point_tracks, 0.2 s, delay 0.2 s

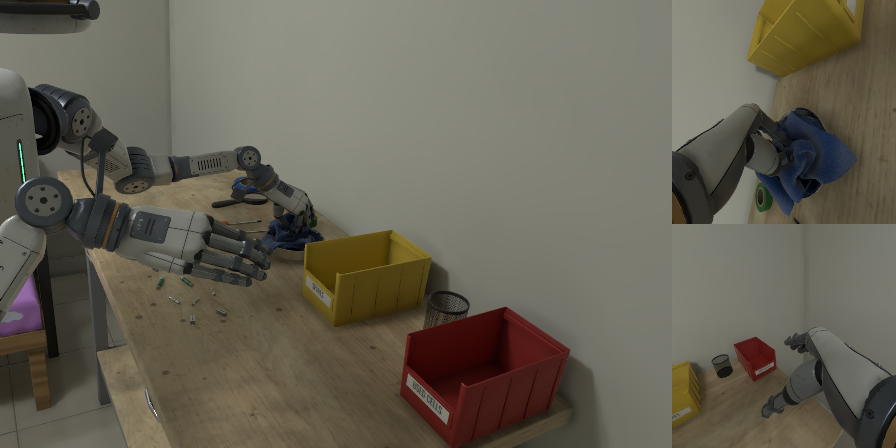R -142 42 764, 48 43 77, 86 -7 -50, 96, tips 15 -12 123, 21 106 124, 4 106 125, -13 107 122, -28 104 102. L -106 18 1459, 4 74 67, -96 -15 23, 1, tips 12 -33 123, 21 -47 124, 7 -50 126, -13 -51 122, -28 -86 110. Camera 665, 9 -91 -39
0: (161.1, 215.3, 0.672)
1: (193.4, 257.2, 0.793)
2: (261.7, 253.4, 0.735)
3: (0.015, -0.012, 0.123)
4: (0.021, 0.106, 0.124)
5: (0.004, 0.106, 0.125)
6: (-0.013, 0.107, 0.122)
7: (-0.028, 0.104, 0.102)
10: (288.0, 192.6, 1.379)
11: (288.7, 229.4, 1.461)
12: (296.6, 230.7, 1.457)
13: (0.012, -0.033, 0.123)
14: (0.021, -0.047, 0.124)
15: (0.007, -0.050, 0.126)
16: (-0.013, -0.051, 0.122)
17: (-0.028, -0.086, 0.110)

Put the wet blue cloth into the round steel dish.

0: (161.4, 215.2, 0.673)
1: (193.6, 257.1, 0.794)
2: (261.9, 253.3, 0.735)
10: (288.3, 192.3, 1.379)
11: (277.0, 227.3, 1.468)
12: (308.7, 232.4, 1.449)
13: (0.016, -0.003, 0.124)
14: (0.021, -0.084, 0.125)
15: (0.004, -0.083, 0.125)
16: (-0.012, -0.079, 0.122)
17: (-0.027, -0.086, 0.110)
